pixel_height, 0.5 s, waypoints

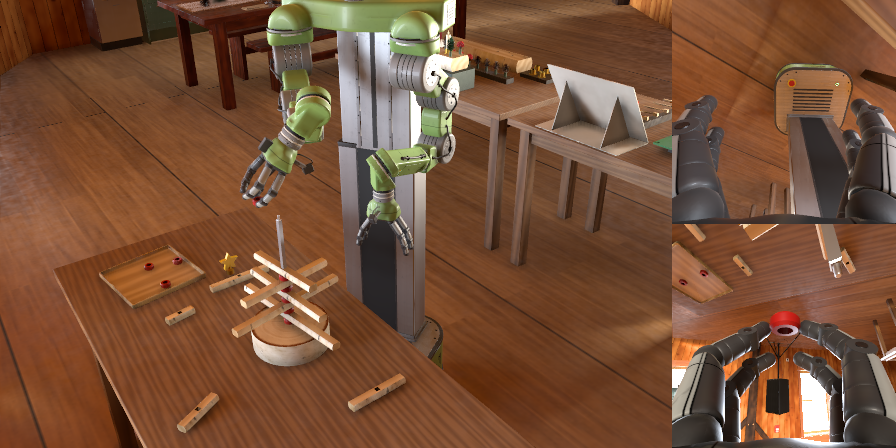R -237 718 1463, -62 76 -17, 27 1 -96, 26, tips 18 -20 147, 18 23 147, -18 17 146, -18 -17 146. L 85 1041 1754, 0 100 0, -89 0 46, 126, tips 18 74 147, 18 -74 147, -18 -74 147, -18 74 147. Base. Camera 1131, -3 48 88, 100 6 0

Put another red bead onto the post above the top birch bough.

R271199413499500500497t500502500i500499500m500502500r500498500 L384243090 B500500500
